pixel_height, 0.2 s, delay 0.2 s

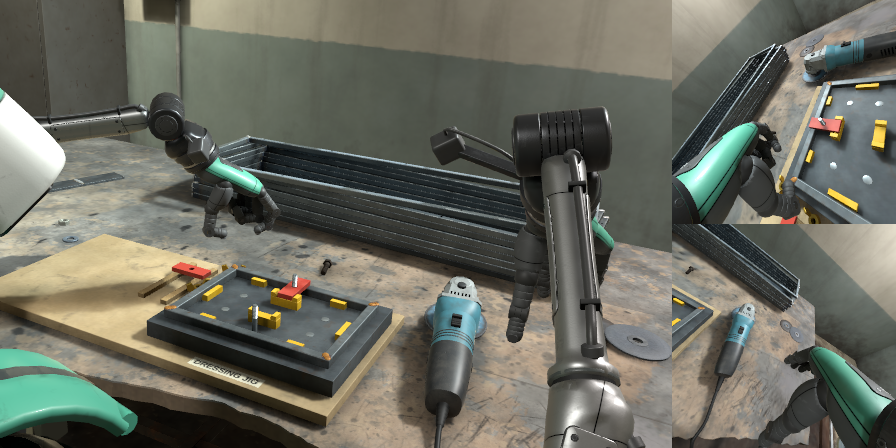R 225 297 582, -1 100 1, 56 0 83, 96, tips 15 -12 123, 21 106 124, 4 106 125, -13 107 122, -28 104 102. L -125 383 931, 1 100 0, -90 1 -44, 27, tips 16 -17 107, 17 -76 107, 6 -43 75, -10 -40 66, -21 -39 59. Base. Camera 500, 2 35 94, 100 -7 0

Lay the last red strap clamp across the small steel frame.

R533307203t500500500 L213235105499447501501t500500500i500500500m500500500r500500499l500500500 B500500500
